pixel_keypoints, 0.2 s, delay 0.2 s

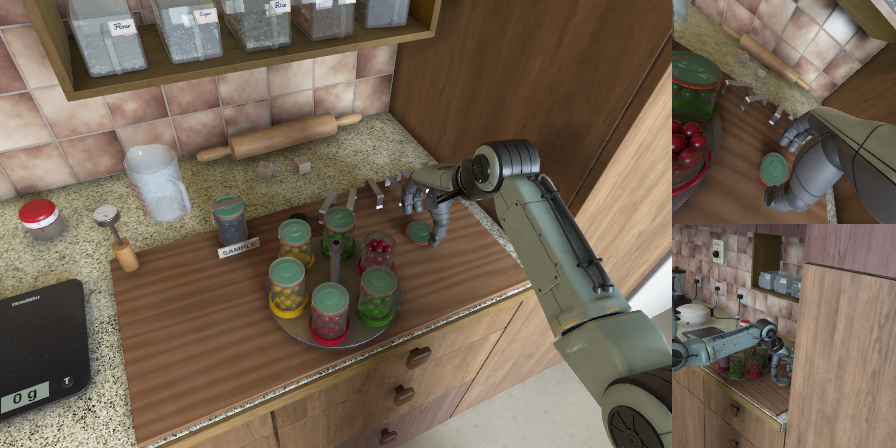R 168 -4 842, -4 69 73, -30 -70 65, 71, tips 19 11 148, 31 101 150, 8 101 149, -13 48 79. Base. Camera 654, 4 -69 -73

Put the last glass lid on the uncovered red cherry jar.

R596436517591523527577489505t500515500i500486500m500486500r500500500 B500500500
